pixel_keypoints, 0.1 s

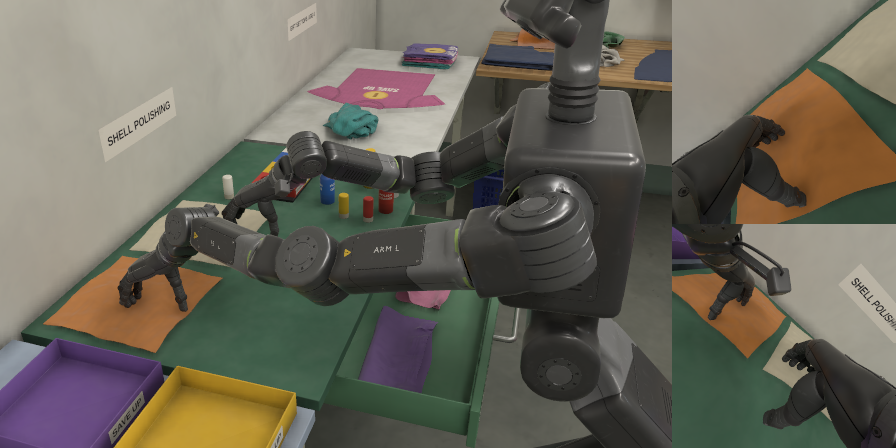R -177 22 1354, -7 85 52, -97 -17 14, 80, tips 15 -1 124, 21 94 125, 4 95 125, -13 95 122, -27 93 108. L -349 150 1270, 0 87 50, 95 15 -27, 91, tips 14 6 124, 21 -99 126, 3 -99 125, -13 -100 122, -27 -98 106. Base. Camera 1553, -1 -87 -50

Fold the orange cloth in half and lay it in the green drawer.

R416439500437520500394508500t500500500i500500500m500500500r500500500l499502499 L316537501347622502301607500t501493500i500505500m501506500r500504500l500505502 B500500500
